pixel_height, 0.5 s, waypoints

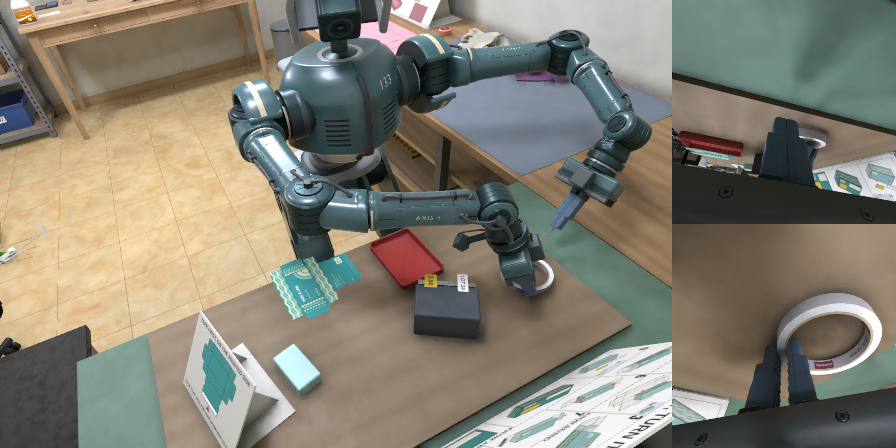R 299 665 537, 41 91 -7, 17 0 99, 8. L 395 636 673, -55 77 -33, 51 -1 -86, 0. Base. Camera 693, -6 66 75, 100 9 0

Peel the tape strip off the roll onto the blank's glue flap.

R519282029500545500492 L560216072500500500501 B500500500
